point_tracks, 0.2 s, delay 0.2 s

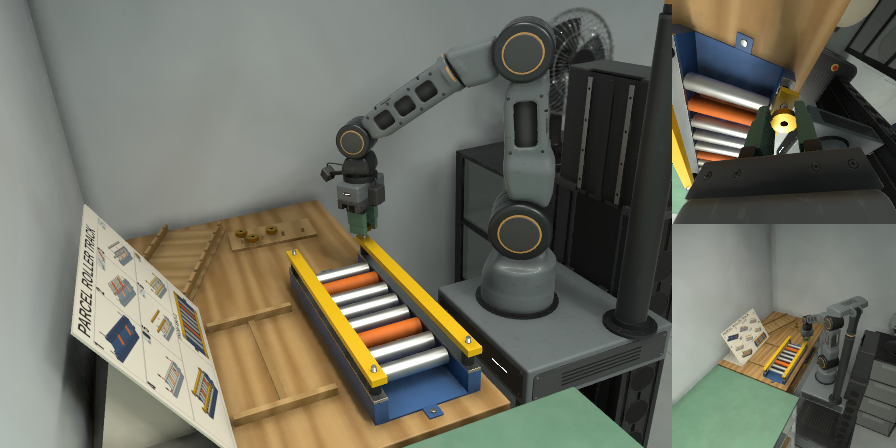R 57 2 1193, 8 91 41, 60 -38 71, 27. Base. Camera 616, -8 -91 -42
0: (358.9, 169.5, 1.144)
1: (356.1, 228.5, 1.176)
2: (368.8, 219.9, 1.210)
base: (0.000, 0.000, 0.000)

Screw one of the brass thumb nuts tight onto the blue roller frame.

0: (358.8, 171.9, 1.147)
1: (359.8, 228.1, 1.189)
2: (365.2, 224.5, 1.203)
